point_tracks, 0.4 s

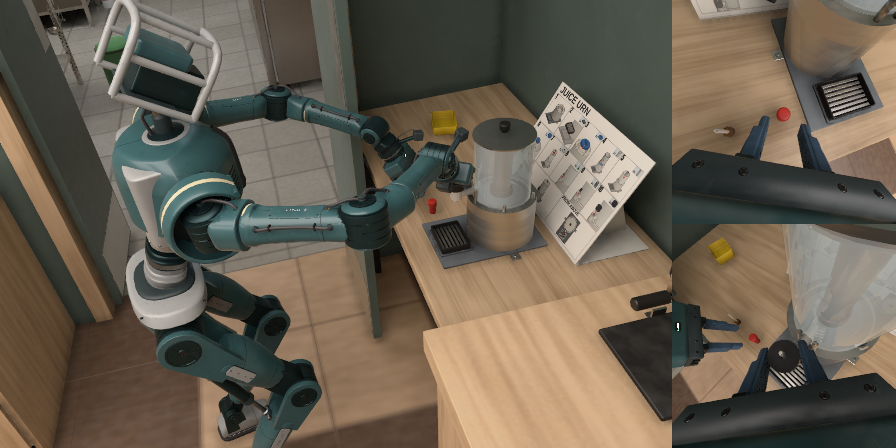R 293 -101 1494, 38 19 91, 89 20 -41, 39. L 232 -98 1671, 63 70 35, -30 63 -71, 40. Base. Camera 1080, -12 -77 -63
0: (444.8, 168.2, 1.385)
1: (443.9, 179.4, 1.506)
2: (467.3, 183.5, 1.482)
10: (394.0, 154.6, 1.629)
11: (417.9, 193.6, 1.649)
12: (422.3, 180.5, 1.692)
base: (0.000, 0.000, 0.000)

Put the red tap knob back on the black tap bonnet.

0: (429.3, 163.2, 1.408)
1: (447.7, 177.8, 1.511)
2: (461.5, 186.3, 1.478)
10: (393.9, 154.6, 1.629)
11: (417.8, 193.6, 1.649)
12: (422.3, 180.5, 1.693)
